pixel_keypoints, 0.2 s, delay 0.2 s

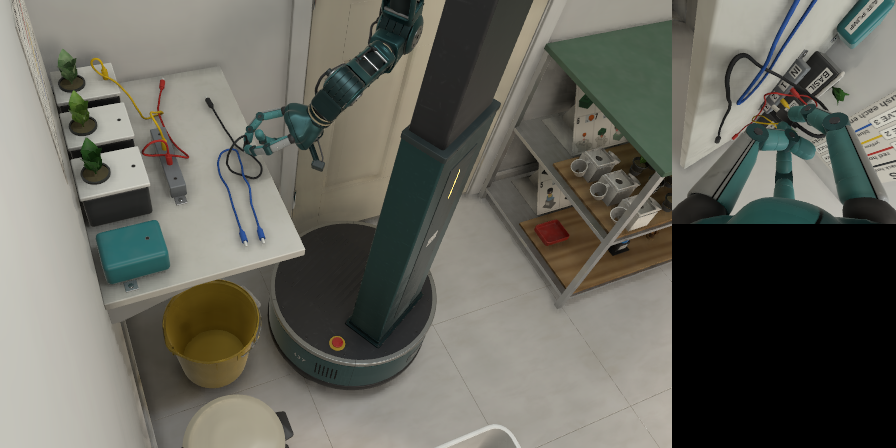R -179 -168 1338, -93 32 18, -29 -33 -90, 18, tips 0 27 115, 13 7 152, -9 5 149. Base. Camera 1060, 12 -61 -79

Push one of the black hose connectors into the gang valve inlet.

R443387461395416468389404482t500500500i482490489m517490488 B500500500
